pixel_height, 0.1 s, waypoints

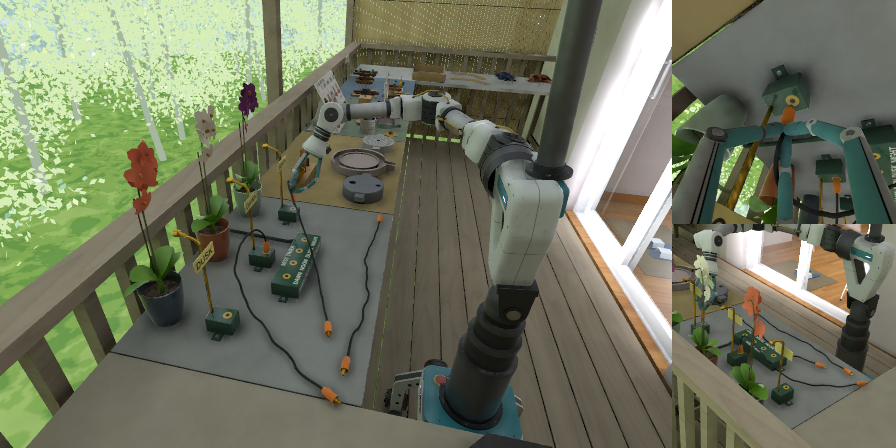R -123 638 1210, -42 88 -22, 40 -4 -92, 3, tips 0 -7 200, 6 3 197, -8 7 200. Base. Camera 757, 2 54 84, 100 -4 0

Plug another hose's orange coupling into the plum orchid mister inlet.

R294192107500500500497t500509497i498499499m511492496 B500500500
